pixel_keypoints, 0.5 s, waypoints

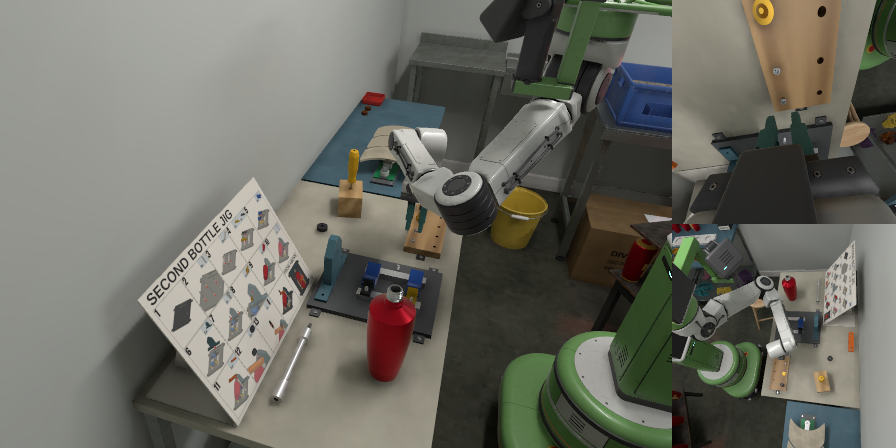R 209 5 1275, -10 91 39, 96 20 -21, 22. Base. Camera 797, 4 -82 -57

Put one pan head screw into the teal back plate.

R584455517568514516584520517 B500500500
